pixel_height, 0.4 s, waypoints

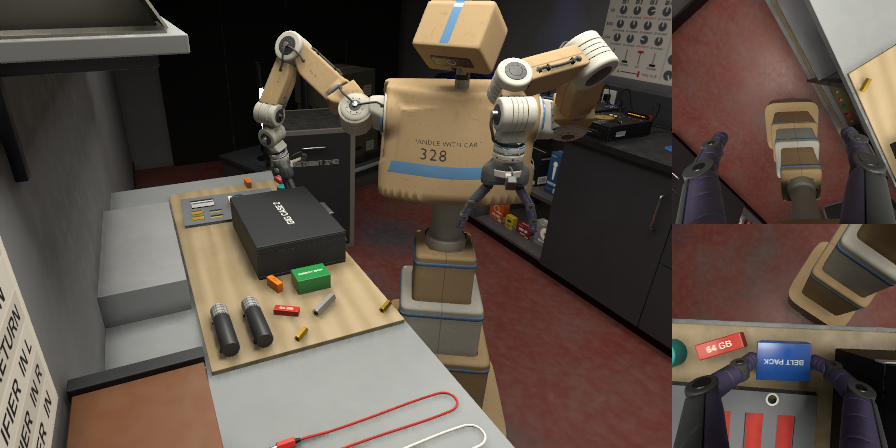R -147 645 1495, 24 97 9, 38 -1 -93, 56, tips 0 -37 146, 0 36 146. L 340 457 914, 0 100 0, -99 0 14, 126, tips 0 75 146, 0 -74 147. Base. Camera 686, 0 45 90, 100 1 0

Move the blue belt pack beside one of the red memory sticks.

R293198039500500500502t500498500i500502500 L496223228 B500500500
